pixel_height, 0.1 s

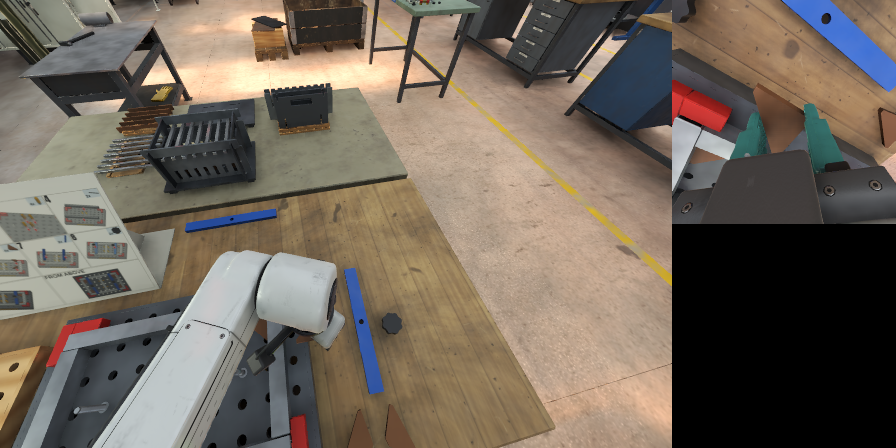R -37 474 84, 0 100 1, 82 0 -57, 40. Base. Head -12 55. Camera 542, 0 82 57, 100 0 0

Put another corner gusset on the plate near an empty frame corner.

R291355081499498500489 B500500500 E501500
